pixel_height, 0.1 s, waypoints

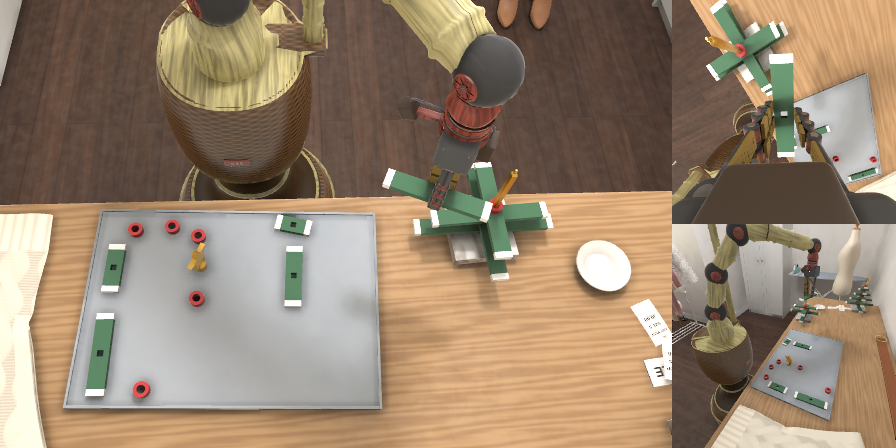R 195 801 445, 0 100 -1, -35 -1 -94, 31. Base. Camera 1080, 3 90 43, 100 -4 0

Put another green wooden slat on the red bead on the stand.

R459177295500481500469 B500500500
